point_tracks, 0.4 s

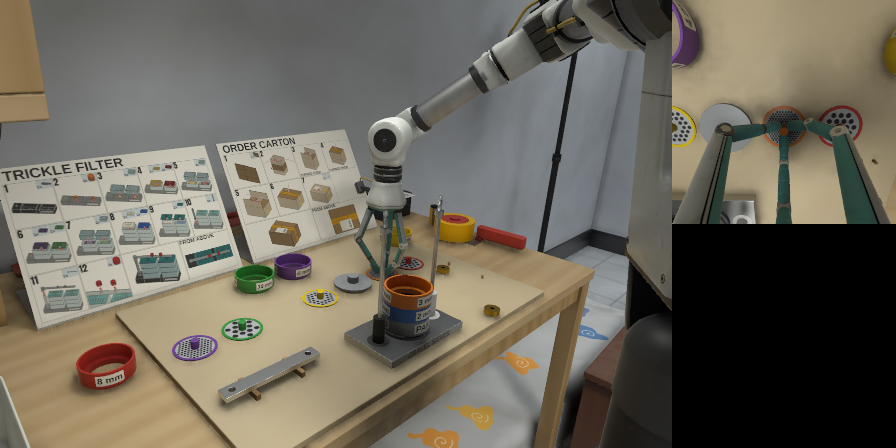R 103 99 1088, -2 94 33, 98 -5 20, 9, tips 0 -11 199, 9 6 199, -10 6 199. Base. Camera 1301, 2 -94 -33
0: (384.2, 216.3, 1.048)
1: (375.0, 267.8, 1.085)
2: (387.6, 267.0, 1.091)
3: (0.000, -0.011, 0.199)
4: (0.009, 0.006, 0.199)
5: (-0.010, 0.006, 0.199)
base: (0.000, 0.000, 0.000)

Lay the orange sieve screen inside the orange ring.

0: (384.2, 213.7, 1.045)
1: (376.9, 265.3, 1.083)
2: (385.6, 264.7, 1.087)
3: (0.000, -0.003, 0.196)
4: (-0.002, -0.001, 0.194)
5: (0.001, 0.000, 0.195)
